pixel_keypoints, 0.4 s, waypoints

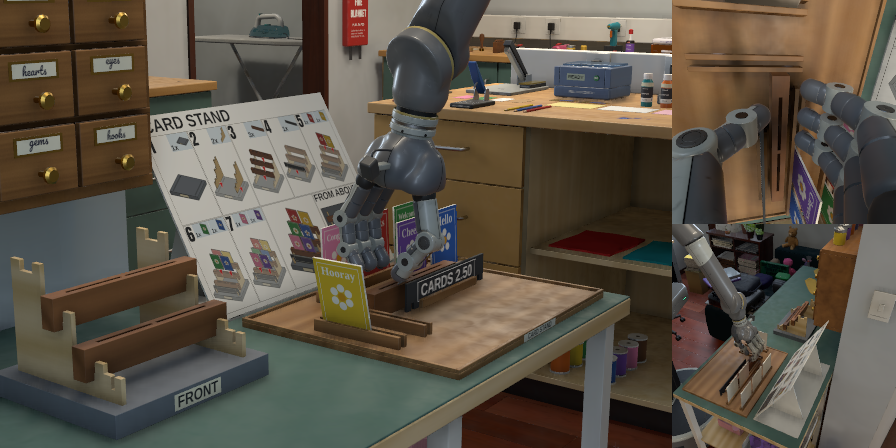R 66 49 1443, -18 95 27, -78 -30 54, 27, tips 0 -26 176, 30 24 178, 0 24 178, -30 24 178. Base. Camera 448, 0 -98 -22

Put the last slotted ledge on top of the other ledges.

R565465506561601506533583506t500500500i500500500m500500500r500500500 B500500500
